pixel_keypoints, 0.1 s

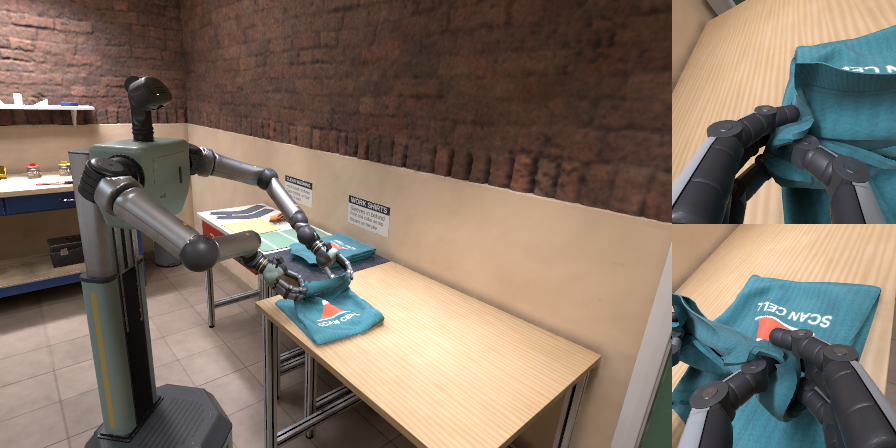R -118 233 1401, 83 55 -8, -42 52 -74, 3, tips 0 -12 145, 23 -3 145, 0 9 148, -23 1 146. L 40 201 1517, 66 67 -34, -75 56 -35, 0, tips 0 5 144, 23 3 143, 0 -13 149, -23 3 144. Base. Camera 737, 4 -95 -30

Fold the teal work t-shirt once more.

R434573507464597502463601507t500518492i500495497m500486494r500492497 L486547508507581505510576506t500488493i500500500m500515494r500502498 B500500500
